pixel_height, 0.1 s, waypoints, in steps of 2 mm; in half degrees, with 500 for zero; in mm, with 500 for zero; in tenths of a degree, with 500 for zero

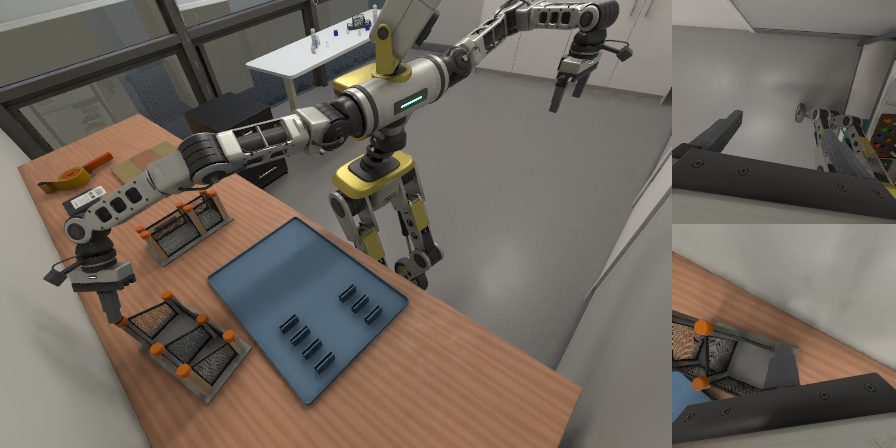R -581 582 361, -3 86 -51, -100 -2 3, 0. L 602 483 902, 0 100 0, -81 0 -59, 110. Base. Camera 1551, -9 70 71, 99 13 0

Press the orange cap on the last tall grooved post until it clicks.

R115315483501501498500 L565099535500500500500 B500500500
